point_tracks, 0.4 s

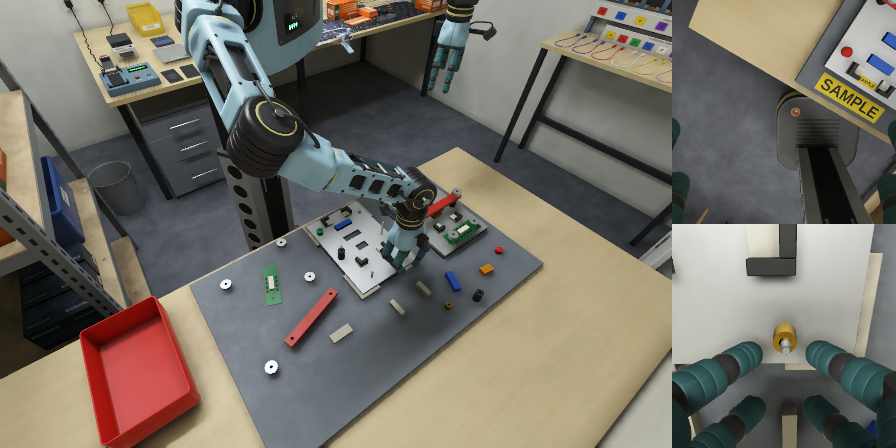R 164 90 804, 6 72 70, 82 -43 38, 23, tips 18 -20 131, 19 20 131, -19 19 131, -19 -19 131. L 286 -391 882, 1 66 75, -42 68 -60, 112, tips 19 66 131, 19 -66 131, -19 -66 131, -19 66 131. Base. Camera 716, -1 -66 -75
0: (408.0, 225.0, 0.720)
1: (396.5, 264.9, 0.796)
2: (409.9, 256.4, 0.812)
3: (0.018, -0.020, 0.131)
4: (0.019, 0.020, 0.131)
5: (-0.019, 0.019, 0.131)
6: (-0.019, -0.019, 0.131)
10: (455.7, 24.0, 0.793)
11: (437.8, 85.4, 0.843)
12: (449.1, 64.6, 0.922)
13: (0.019, 0.066, 0.131)
14: (0.019, -0.066, 0.131)
15: (-0.019, -0.066, 0.131)
16: (-0.019, 0.066, 0.131)
base: (0.000, 0.000, 0.000)

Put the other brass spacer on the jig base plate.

0: (435.1, 243.0, 0.678)
1: (434.3, 291.1, 0.732)
2: (445.2, 279.2, 0.753)
5: (-0.019, 0.020, 0.131)
10: (455.6, 24.0, 0.793)
11: (437.7, 85.4, 0.843)
12: (449.1, 64.6, 0.922)
